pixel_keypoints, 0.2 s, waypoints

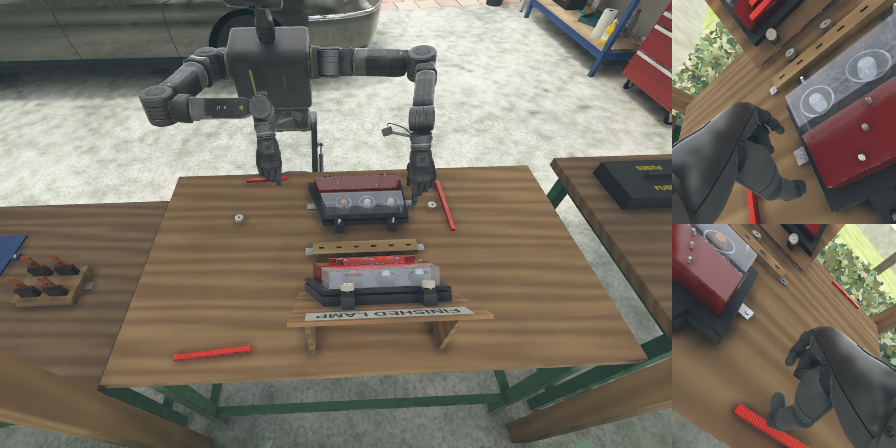R -188 -146 1067, 1 64 77, 18 76 -63, 25, tips 16 16 109, 17 68 108, 6 44 74, -10 40 66, -21 39 59. L 238 -100 1028, 0 63 78, -4 -77 63, 47, tips 15 -5 125, 15 -89 126, 6 -43 74, -10 -40 66, -21 -39 60. Base. Camera 783, -1 -63 -77

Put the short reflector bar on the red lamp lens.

R428383520435422515434433522t501510498i501498500m500500500r500500500l500500499 L581407500t500500500i500500500m500500500r500500500l500500500 B500500500
